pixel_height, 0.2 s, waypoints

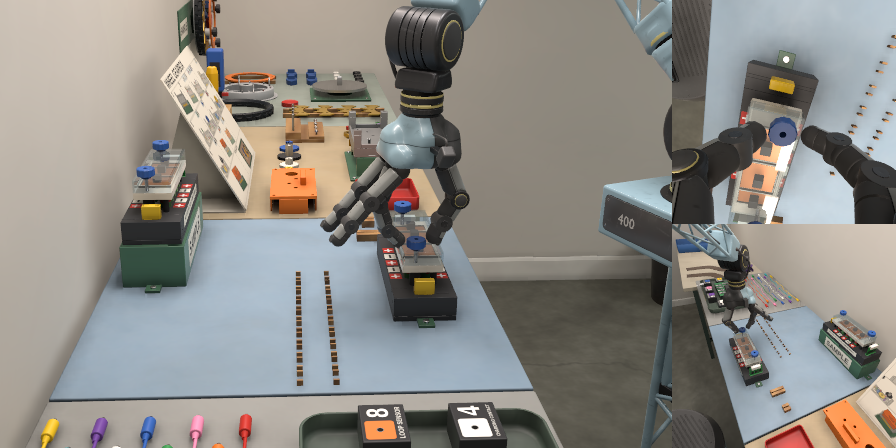R 118 436 1139, -1 100 0, -97 -1 -24, 32, tips 0 -29 176, 30 124 157, 0 26 178, -30 123 159. Camera 558, 0 35 94, 100 0 0

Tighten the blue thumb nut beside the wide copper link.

R415231121501460500501t500501500i500500500m500500500r500503497
